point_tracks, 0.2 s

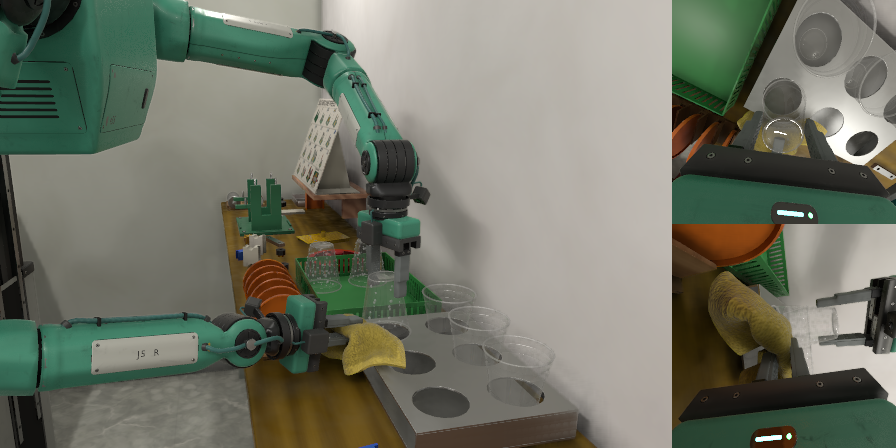R 28 172 887, 82 3 57, 14 -98 -14, 16. L 86 102 915, 0 97 23, 57 19 -80, 59. Base. Camera 452, 0 -97 -23
0: (288.6, 333.5, 0.818)
1: (350.2, 337.7, 0.889)
2: (353.3, 316.9, 0.884)
10: (387.1, 214.3, 0.887)
11: (401.1, 289.8, 0.883)
12: (371.1, 276.9, 0.946)
base: (0.000, 0.000, 0.000)

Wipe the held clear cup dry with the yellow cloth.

0: (288.1, 323.0, 0.825)
1: (349.5, 326.3, 0.896)
2: (352.1, 309.8, 0.891)
10: (386.5, 214.9, 0.889)
11: (400.0, 290.1, 0.886)
12: (370.8, 277.5, 0.947)
